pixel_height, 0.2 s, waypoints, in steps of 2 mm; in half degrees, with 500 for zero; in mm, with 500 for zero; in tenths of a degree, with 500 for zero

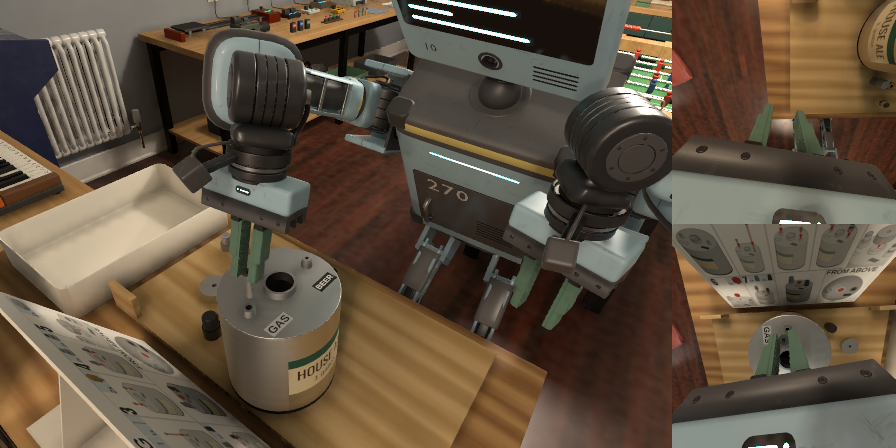R -87 359 375, -12 97 -23, -90 -1 44, 14. L 249 357 330, 0 100 0, -63 1 77, 30. Base. Camera 1432, 3 61 80, 100 -5 0

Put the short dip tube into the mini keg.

R246272533500500500486 B500500500
